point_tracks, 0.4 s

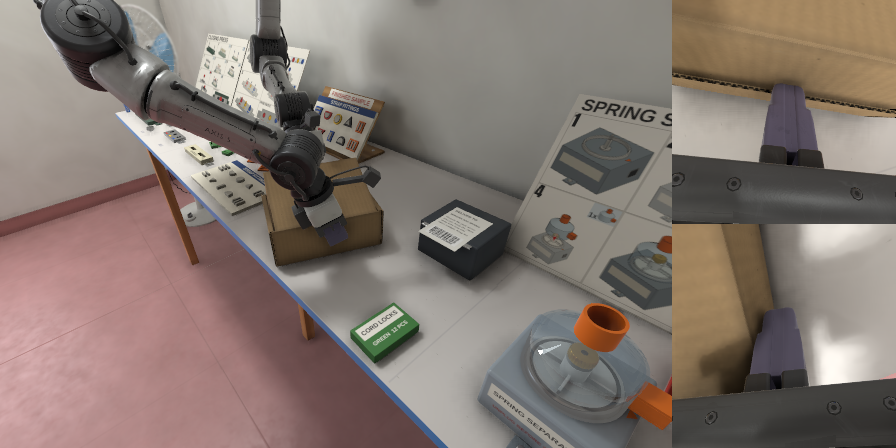R 1 21 648, 35 70 62, 29 55 -78, 0. L -58 -97 764, 24 96 -15, -96 21 -21, 0. Base. Camera 446, -5 -82 -58
0: (309.9, 185.1, 0.573)
1: (333.8, 231.3, 0.656)
2: (336.9, 237.4, 0.640)
10: (296.6, 129.6, 0.783)
11: (304.3, 180.1, 0.762)
12: (313.0, 178.5, 0.767)
base: (0.000, 0.000, 0.000)

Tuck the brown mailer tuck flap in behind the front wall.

0: (309.5, 188.9, 0.583)
1: (333.4, 234.3, 0.664)
2: (336.4, 240.3, 0.648)
10: (294.9, 122.2, 0.786)
11: (302.5, 172.4, 0.765)
12: (311.3, 170.9, 0.770)
